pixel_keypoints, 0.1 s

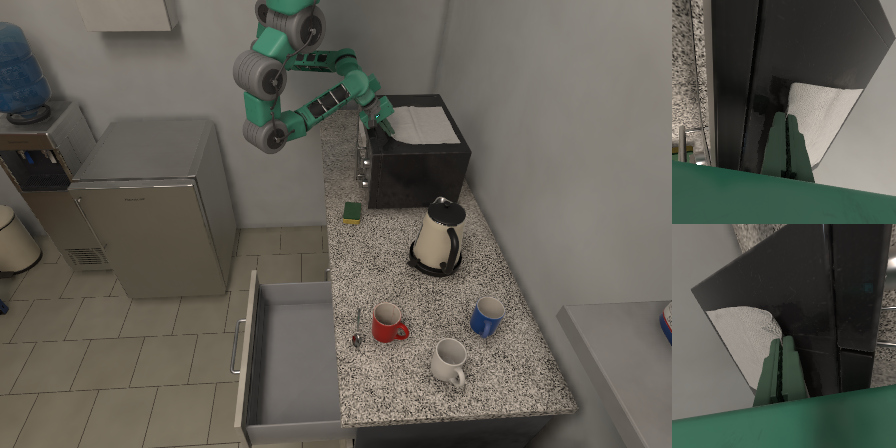R 208 -327 1472, 59 56 58, -81 46 37, 2. L 180 -458 1612, 59 56 58, 80 -47 -37, 1. Base. Camera 1953, 1 -73 -69

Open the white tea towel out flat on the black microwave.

R538331500561361497550371503 L527295500549324497539334503
